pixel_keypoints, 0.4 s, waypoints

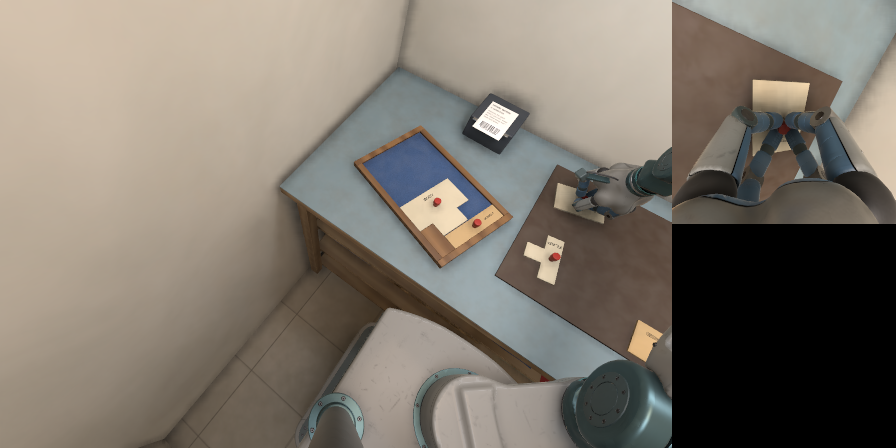R 619 -63 799, 10 11 99, 87 -50 -3, 13, tips 0 -16 157, 16 0 158, 0 16 158, -16 0 157. Base. Camera 727, 0 -44 -90

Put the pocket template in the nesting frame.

R792438480748459483756452483t500521487i470500479m500467477r531500479 B500500500
